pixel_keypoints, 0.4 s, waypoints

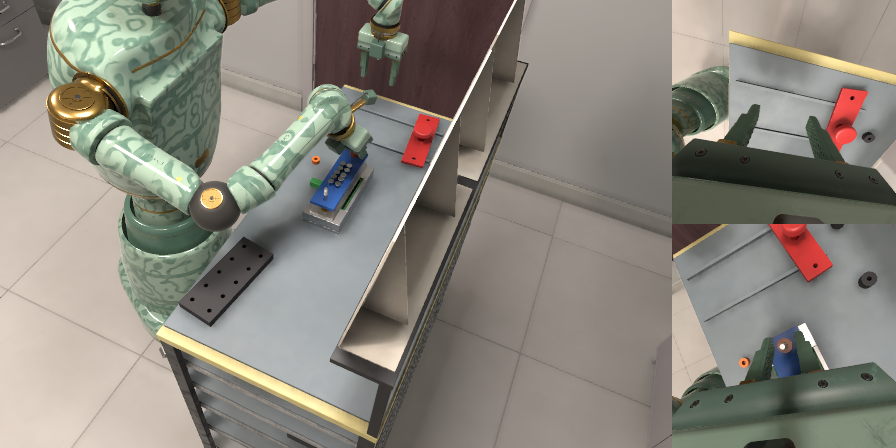R 44 -170 1288, 28 26 93, 77 52 -37, 30. L 106 -372 1418, -5 64 77, 90 36 -23, 65. Base. Camera 984, 4 -63 -77

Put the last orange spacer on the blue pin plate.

R474349384482379395501396393 L511249440519320446497309442 B500500500
